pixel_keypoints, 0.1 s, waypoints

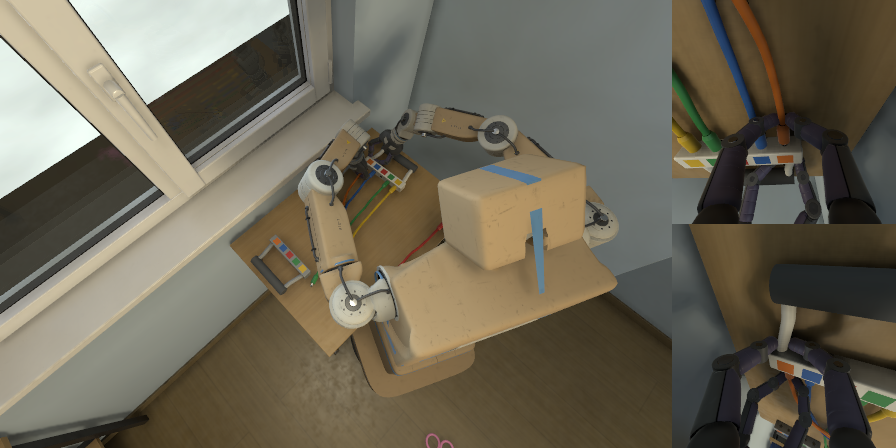R 140 -244 1233, -43 30 85, 65 75 7, 11, tips 0 -15 146, 0 12 146. L 85 -182 1213, 18 23 96, -72 -63 29, 4, tips 0 9 146, 0 -12 147. Base. Camera 1061, -2 -40 -92

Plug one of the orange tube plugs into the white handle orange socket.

R555375500535397500538403500t500505498i500494498 L518402500521422499524425501t500458465i500557444 B500501500
